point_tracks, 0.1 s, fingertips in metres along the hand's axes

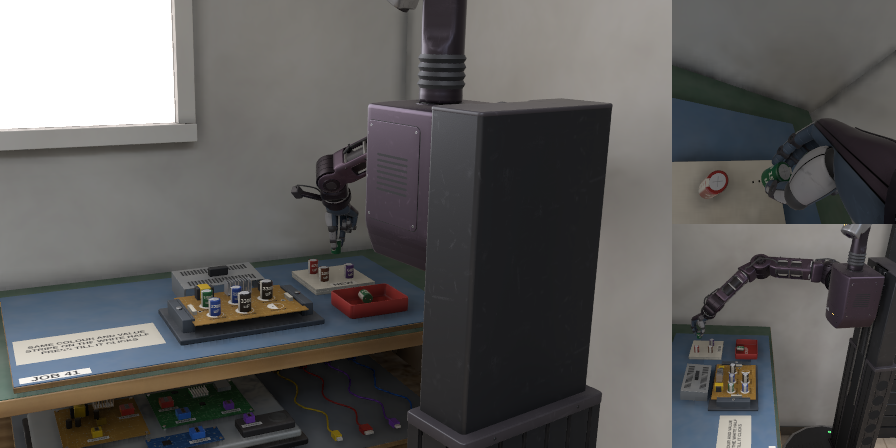R 0 42 1805, -1 97 24, 25 -23 94, 16, tips 13 24 104, 20 52 105, 5 53 105, -8 35 48, -18 35 43. Base. Camera 566, 1 -97 -24
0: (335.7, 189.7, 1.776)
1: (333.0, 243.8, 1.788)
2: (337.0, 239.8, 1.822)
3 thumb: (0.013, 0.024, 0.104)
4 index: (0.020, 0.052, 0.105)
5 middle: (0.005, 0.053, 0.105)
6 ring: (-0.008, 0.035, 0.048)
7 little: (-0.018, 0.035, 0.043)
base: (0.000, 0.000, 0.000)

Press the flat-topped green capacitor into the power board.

0: (332.5, 182.4, 1.755)
1: (331.7, 236.6, 1.772)
2: (332.0, 234.2, 1.793)
3 thumb: (0.014, 0.033, 0.102)
4 index: (0.020, 0.048, 0.104)
5 middle: (0.005, 0.048, 0.103)
6 ring: (-0.008, 0.035, 0.047)
7 little: (-0.018, 0.035, 0.042)
